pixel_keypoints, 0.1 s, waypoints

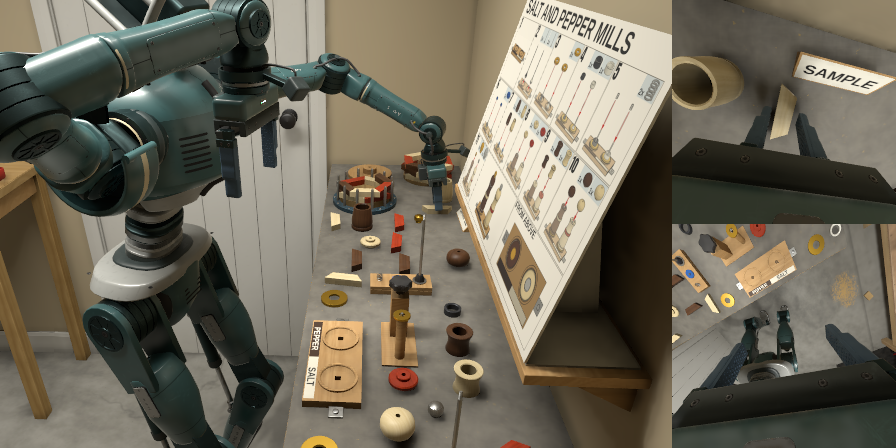R -121 -74 796, 0 89 45, -31 43 -85, 110. L 280 -59 1501, 15 88 45, -4 46 -89, 36. Base. Camera 662, 0 -89 -45

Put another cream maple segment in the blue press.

R410299500 L597412503601479503599466503 B500500500
